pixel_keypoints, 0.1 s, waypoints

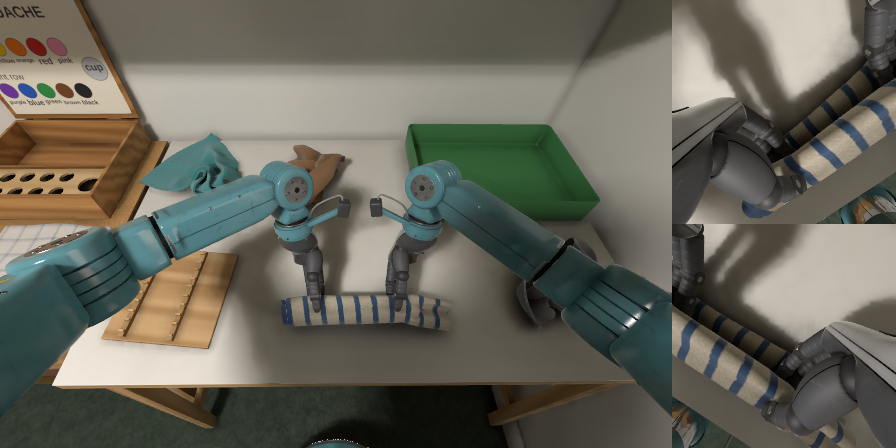R 107 141 581, -15 98 -14, 0 15 99, 20, tips 15 31 124, 21 66 125, 4 66 125. L -34 142 581, 16 98 -15, 1 -15 -99, 16, tips 15 -32 124, 21 -62 125, 5 -63 125. Base. Head 0 52. Camera 596, 0 -62 -78

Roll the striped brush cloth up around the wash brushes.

R565524512559622519556621494t501508498i500493498m500498500 L471526511480624519481622494t501490497i500506498m500502499 B500500500 E500502
